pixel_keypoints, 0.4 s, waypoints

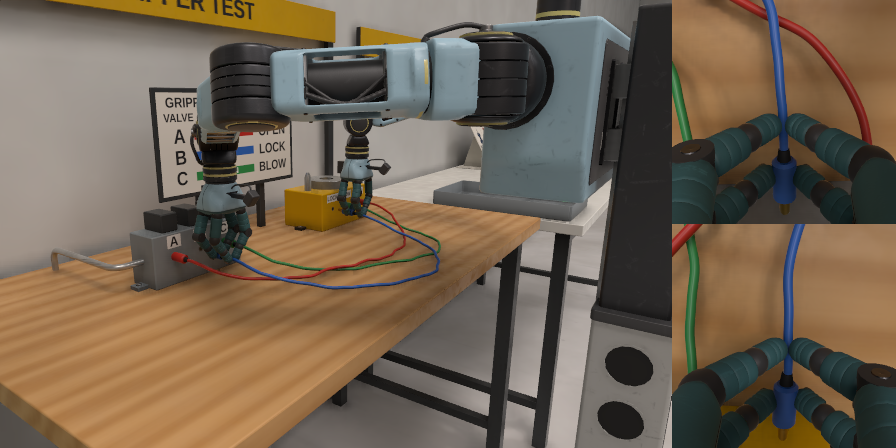R 51 -35 1283, -1 97 25, -52 21 -83, 0, tips 19 -5 132, 19 11 131, -19 13 130, -19 -12 130. L -207 53 935, 0 97 25, -62 20 -76, 1, tips 19 8 132, 19 -9 132, -19 -12 130, -19 13 130. Base. Camera 342, 0 -97 -25

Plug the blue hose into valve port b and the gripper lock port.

R518408503519477500516478505t500532476i500456464m500458468r500541469 L383445504383542506390539502t500468477i500544463m500541468r500459469 B500500500
